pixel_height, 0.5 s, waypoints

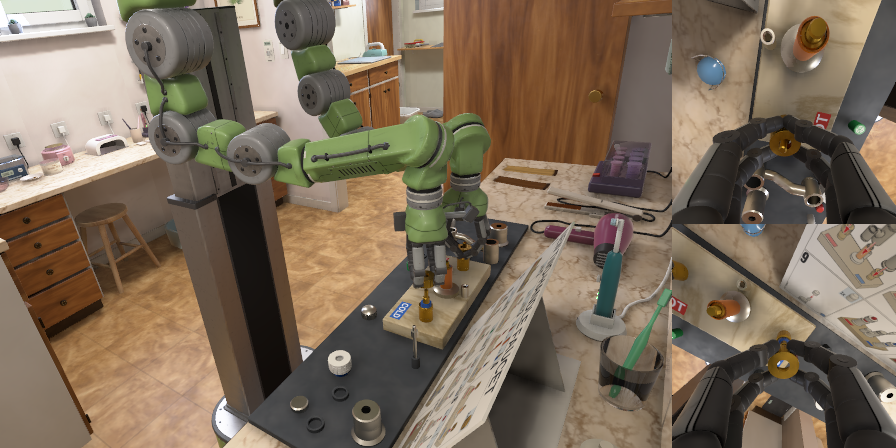R 118 458 691, 0 100 0, 1 0 -100, 6, tips 19 -11 145, 18 11 145, -18 12 145, -18 -13 145. L 231 503 855, 0 100 -1, -92 1 40, 0, tips 20 5 144, 18 -8 144, -18 -13 145, -18 16 146. Base. Camera 593, -4 43 90, 99 10 0

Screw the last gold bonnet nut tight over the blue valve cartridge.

R425289107500500500494t499512494i502483492m502484493r502519491 L462250085501500501500t499493497i500515493m500518493r500480491 B500500500
